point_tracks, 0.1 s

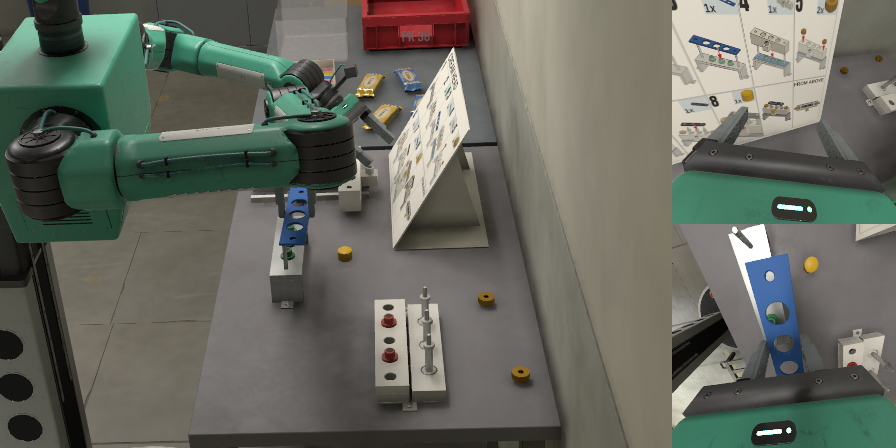R -73 -26 2082, 5 87 50, 100 -1 -8, 45. L 85 -156 2308, 74 67 -2, -44 47 -77, 102. Base. Camera 1195, -5 -86 -51
0: (291.5, 150.9, 2.023)
1: (278.6, 209.2, 2.085)
2: (313.2, 208.8, 2.080)
10: (333.1, 108.5, 2.310)
11: (364.0, 159.9, 2.262)
12: (388.3, 135.3, 2.355)
base: (0.000, 0.000, 0.000)

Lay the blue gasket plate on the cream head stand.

0: (282.8, 143.4, 2.060)
1: (273.1, 200.8, 2.122)
2: (302.0, 200.0, 2.118)
10: (333.0, 108.6, 2.310)
11: (363.9, 160.1, 2.262)
12: (388.2, 135.4, 2.355)
